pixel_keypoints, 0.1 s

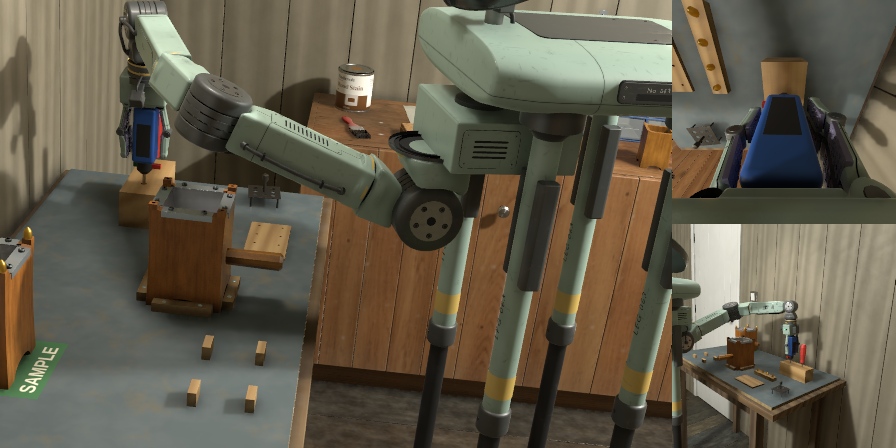R -358 -145 1917, -10 87 49, -99 -11 0, 58. Base. Camera 816, 10 -91 -39

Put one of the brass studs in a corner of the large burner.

R310295500331388500288380500 B500500500
